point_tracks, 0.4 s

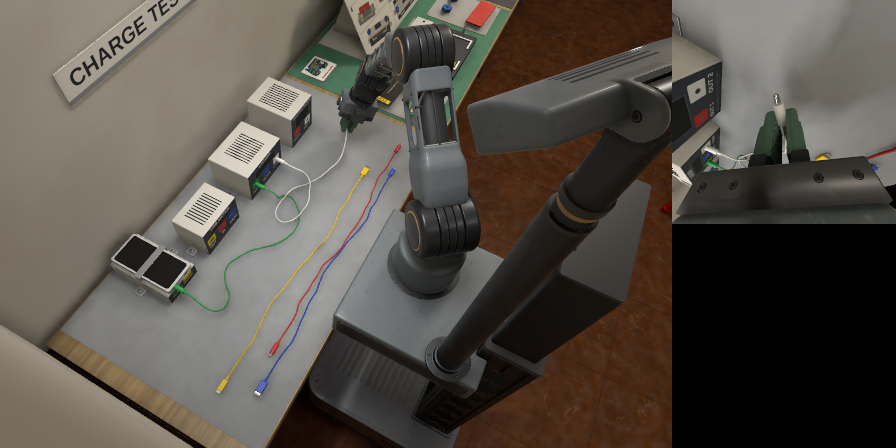R 31 -275 1334, -34 52 78, 93 8 35, 9. Base. Camera 1050, 4 -52 -85
0: (362.8, 92.2, 1.240)
1: (341.2, 123.1, 1.329)
2: (351.0, 124.8, 1.339)
base: (0.000, 0.000, 0.000)

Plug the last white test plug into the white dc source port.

0: (357.1, 86.8, 1.256)
1: (333.9, 122.8, 1.322)
2: (339.3, 122.9, 1.336)
